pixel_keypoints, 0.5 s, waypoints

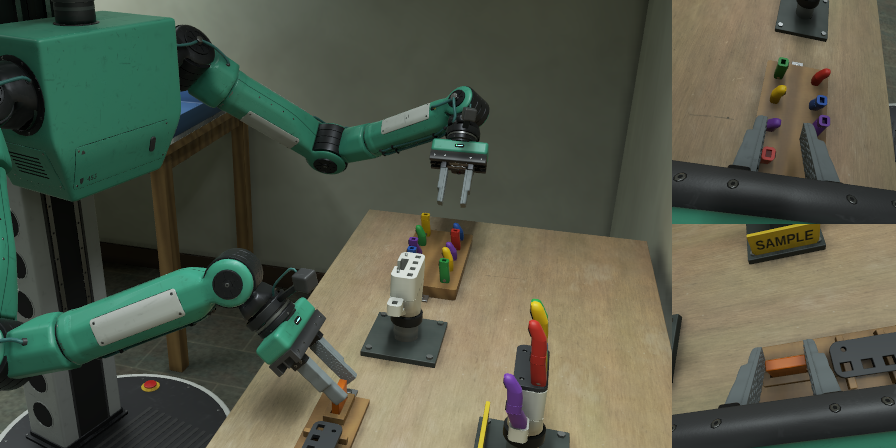R 7 220 1009, 70 71 7, -29 37 -88, 39. L 228 -49 1440, -20 91 -35, -96 -12 26, 34. Base. Camera 1431, 1 -92 -39

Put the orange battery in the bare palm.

R444609488511686486500717491 L623382500 B500500500
